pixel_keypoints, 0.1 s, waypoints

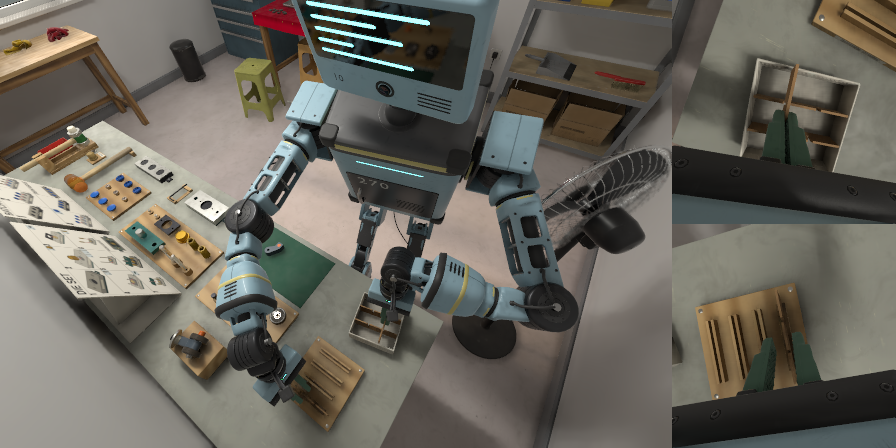R -84 407 726, 44 73 53, -58 68 -45, 20. L 137 262 826, -4 79 61, -92 -27 29, 2. Base. Camera 902, -7 -59 -80

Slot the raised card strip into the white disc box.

R438714501470738500459761500 L555599503546640500550643503 B499500500
